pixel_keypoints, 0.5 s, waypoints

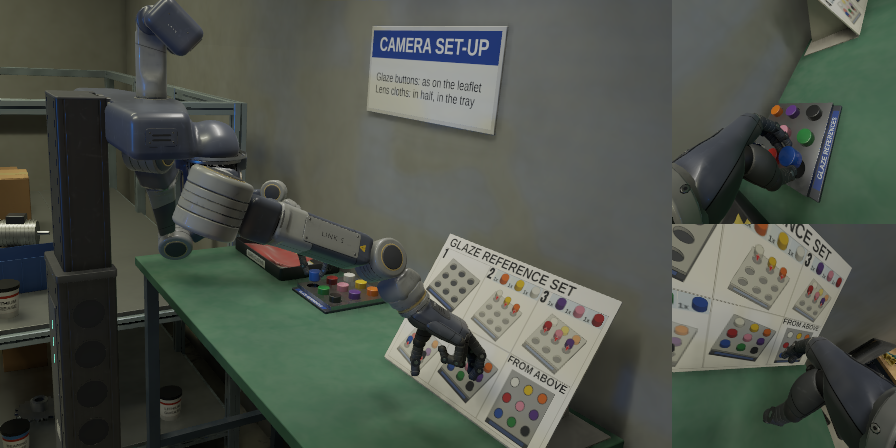R 188 253 1110, 1 95 30, 100 1 -6, 83, tips 14 -2 124, 23 95 126, 6 95 126, -10 40 66, -22 39 59. L -55 125 1701, 1 98 21, -97 -4 23, 25, tips 15 -25 124, 24 -66 125, 6 -66 125, -10 -41 58, -22 -41 52. Base. Camera 627, 6 -96 -26

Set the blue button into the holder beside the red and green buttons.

R609621500579714500635716500t500500500i500499500m500500500r500500500l501500500 L476508507471571506482573508t502492498i499504499m500503499r500499499l500500500 B500500500
